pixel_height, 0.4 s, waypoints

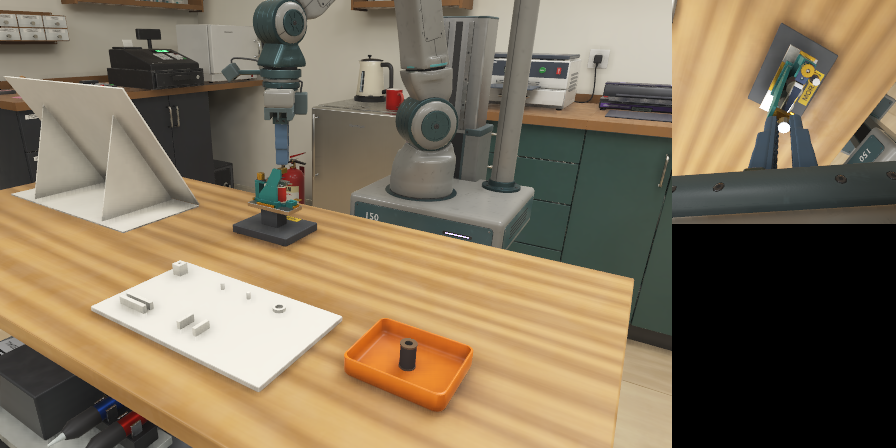R -94 201 862, -1 100 0, 0 0 100, 11. Base. Camera 353, 0 36 93, 100 -1 0

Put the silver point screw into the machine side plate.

R282159146500522500489 B500500500
